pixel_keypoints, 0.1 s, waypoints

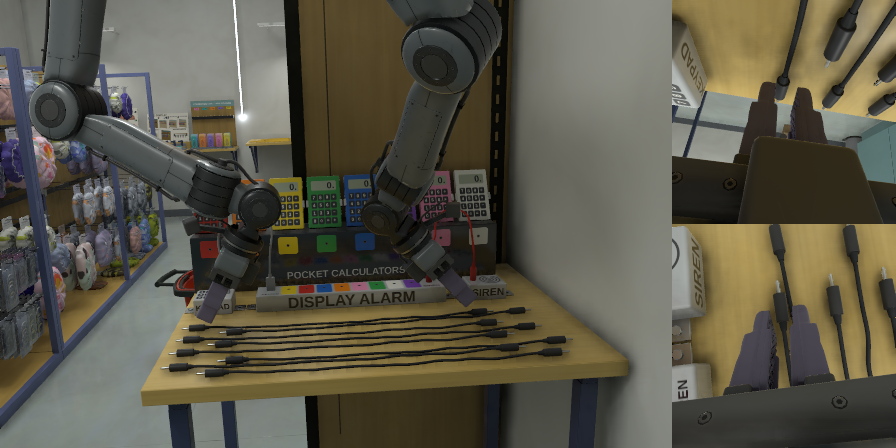R 227 126 988, 69 71 13, 7 12 -99, 16. L -221 150 964, -45 87 17, 6 22 -97, 16. Base. Camera 1185, -4 -98 -22

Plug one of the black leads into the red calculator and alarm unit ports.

R587548513632611510637617516 L400560506363649504367638504 B500500500
